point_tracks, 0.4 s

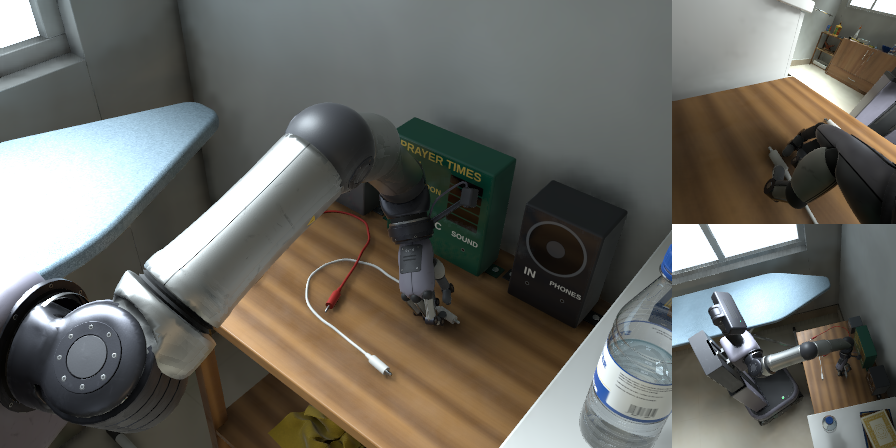R 159 126 945, 52 70 49, -34 70 -63, 7, tips 14 26 89, 15 54 89, 5 37 61, -8 34 54. Base. Camera 1473, -1 -78 -63
0: (406.9, 254.0, 0.886)
1: (448.1, 303.7, 0.954)
2: (443.6, 318.2, 0.937)
3: (0.014, 0.026, 0.089)
4: (0.015, 0.054, 0.089)
5: (0.005, 0.037, 0.061)
6: (-0.008, 0.034, 0.054)
base: (0.000, 0.000, 0.000)

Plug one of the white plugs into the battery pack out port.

0: (408.9, 260.0, 0.893)
1: (450.0, 307.2, 0.963)
2: (444.6, 325.1, 0.942)
3: (0.014, 0.021, 0.091)
4: (0.014, 0.057, 0.091)
5: (0.005, 0.037, 0.063)
6: (-0.008, 0.034, 0.055)
